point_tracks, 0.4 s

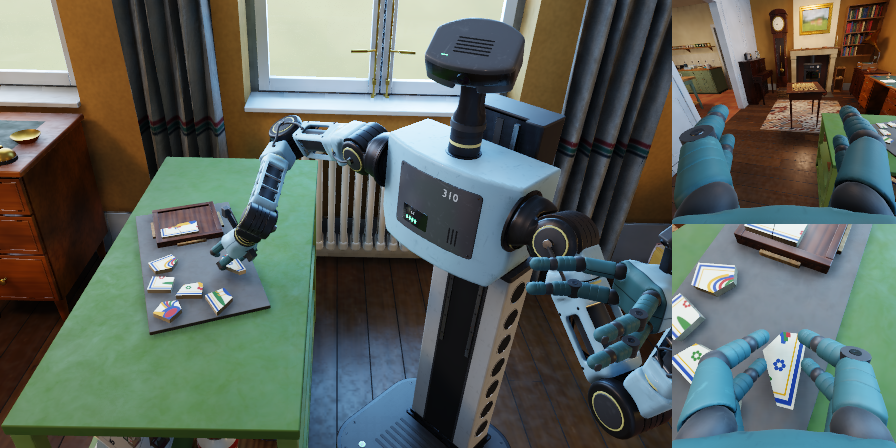R -273 82 1368, -45 40 80, 72 -37 59, 28, tips 19 -23 130, 19 22 130, -19 27 131, -19 -27 131. L 264 96 609, -98 14 -13, -18 -48 86, 112, tips 19 66 131, 19 -66 131, -19 -66 131, -19 66 131. Base. Camera 1644, 2 -84 -54
0: (242.7, 237.1, 1.273)
1: (220.1, 258.8, 1.354)
2: (235.9, 251.2, 1.383)
3: (0.019, -0.023, 0.130)
4: (0.019, 0.022, 0.130)
5: (-0.019, 0.027, 0.131)
6: (-0.019, -0.027, 0.131)
10: (662.8, 291.5, 0.624)
11: (538.0, 275.0, 0.665)
12: (602.4, 347.0, 0.552)
13: (0.019, 0.066, 0.131)
14: (0.019, -0.066, 0.131)
15: (-0.019, -0.066, 0.131)
16: (-0.019, 0.066, 0.131)
base: (0.000, 0.000, 0.000)

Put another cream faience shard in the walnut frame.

0: (235.0, 219.2, 1.306)
1: (209.9, 245.0, 1.375)
2: (222.8, 236.1, 1.408)
3: (0.019, -0.022, 0.131)
4: (0.019, 0.021, 0.130)
5: (-0.019, 0.021, 0.130)
6: (-0.019, -0.021, 0.130)
10: (662.8, 291.4, 0.624)
11: (538.1, 275.0, 0.665)
12: (602.5, 347.0, 0.552)
